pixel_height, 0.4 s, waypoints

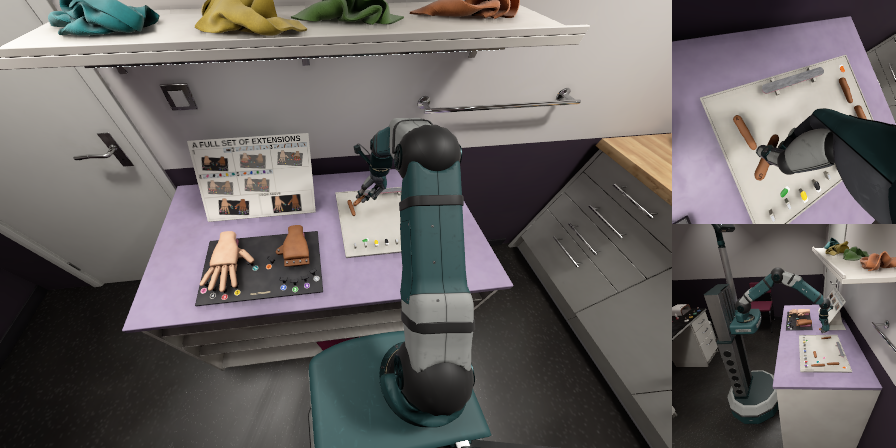R 102 676 641, -51 80 -32, 68 60 42, 0, tips 43 40 121, 20 47 121, 6 40 64. Base. Head -9 52. Camera 781, 0 78 62, 100 0 0

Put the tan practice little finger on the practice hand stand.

R351203105500409500500t496501501i501499500m500500500 B500500500 E501500
